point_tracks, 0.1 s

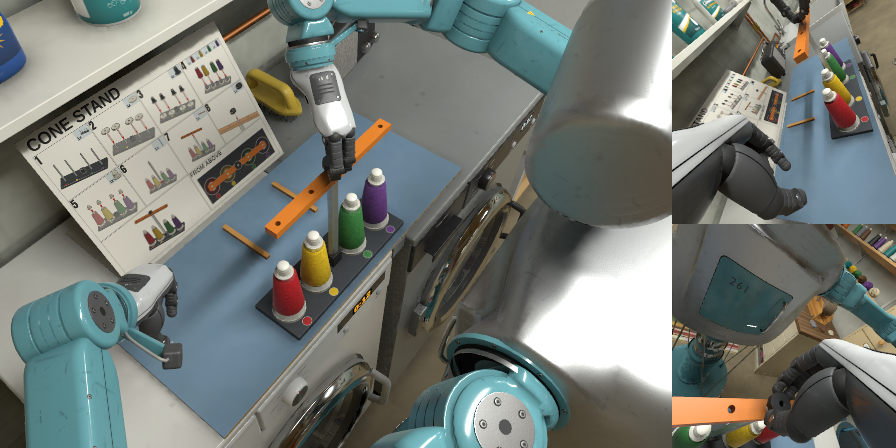R -1 -94 797, 0 60 80, 28 77 -58, 20, tips 14 30 124, 22 63 125, 5 66 125. L -219 129 715, 0 61 79, -6 79 -61, 15, tips 15 -26 125, 15 -68 125, 6 -43 74. Base. Camera 859, 0 -61 -79
0: (333.8, 92.0, 0.701)
1: (330.2, 148.3, 0.808)
2: (338.0, 167.8, 0.785)
3: (0.014, 0.030, 0.124)
4: (0.022, 0.063, 0.125)
5: (0.005, 0.066, 0.125)
10: (139.5, 272.9, 0.620)
11: (162.2, 335.6, 0.704)
12: (169.1, 311.0, 0.726)
13: (0.015, -0.026, 0.125)
14: (0.015, -0.068, 0.125)
15: (0.006, -0.043, 0.074)
base: (0.000, 0.000, 0.000)

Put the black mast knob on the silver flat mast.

0: (333.6, 92.7, 0.702)
1: (331.4, 152.3, 0.805)
2: (336.4, 164.8, 0.790)
3: (0.015, 0.045, 0.119)
4: (0.020, 0.054, 0.122)
5: (0.004, 0.061, 0.123)
10: (139.4, 272.8, 0.620)
11: (162.1, 335.5, 0.704)
12: (169.0, 310.9, 0.726)
14: (0.015, -0.067, 0.125)
15: (0.006, -0.044, 0.074)
